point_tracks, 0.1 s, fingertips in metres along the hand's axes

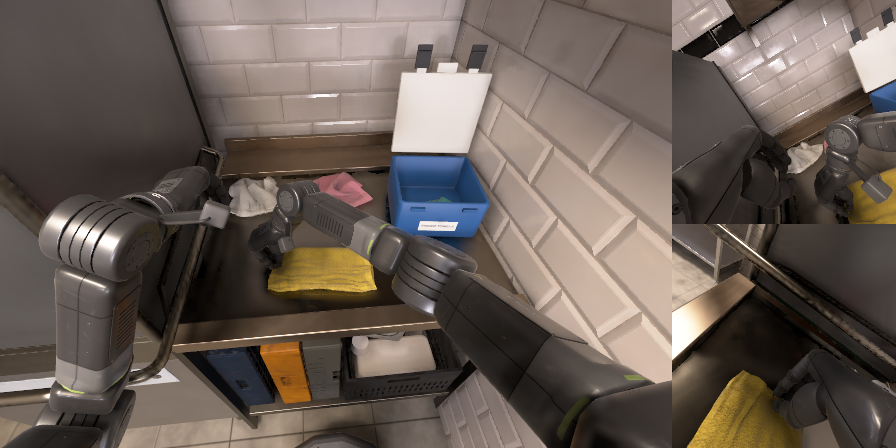R -159 100 735, 10 70 71, -99 6 9, 0, tips 14 34 124, 21 49 125, 2 49 126, -13 47 121, -27 49 110. L -199 -25 504, 13 31 94, 11 94 -33, 19, tips 15 -30 124, 21 -63 125, 4 -64 125, -12 -64 122, -28 -66 110. Base. Head -6 46. Camera 1476, 0 -70 -72
0: (257.9, 230.2, 0.649)
1: (275.7, 262.3, 0.734)
2: (267.9, 262.7, 0.736)
3 thumb: (0.014, 0.034, 0.124)
4 index: (0.021, 0.049, 0.125)
5 middle: (0.002, 0.049, 0.126)
6 ring: (-0.013, 0.047, 0.121)
7 little: (-0.027, 0.049, 0.110)
10: (175.0, 176.1, 0.391)
11: (219.8, 218.8, 0.498)
12: (220.2, 198.3, 0.510)
13 thumb: (0.015, -0.030, 0.124)
14 index: (0.021, -0.063, 0.125)
15 middle: (0.004, -0.064, 0.125)
16 ring: (-0.012, -0.064, 0.122)
17 little: (-0.028, -0.066, 0.110)
base: (0.000, 0.000, 0.000)
head: (-0.098, 0.798)

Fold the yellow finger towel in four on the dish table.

0: (260.2, 227.5, 0.644)
1: (276.3, 260.4, 0.728)
2: (268.4, 260.6, 0.730)
3 thumb: (0.020, 0.073, 0.105)
4 index: (0.018, 0.028, 0.115)
5 middle: (0.005, 0.038, 0.120)
6 ring: (-0.013, 0.048, 0.122)
7 little: (-0.028, 0.049, 0.110)
10: (174.8, 176.2, 0.391)
11: (219.7, 218.8, 0.497)
12: (220.1, 198.3, 0.510)
16 ring: (-0.013, -0.064, 0.122)
head: (-0.097, 0.799)
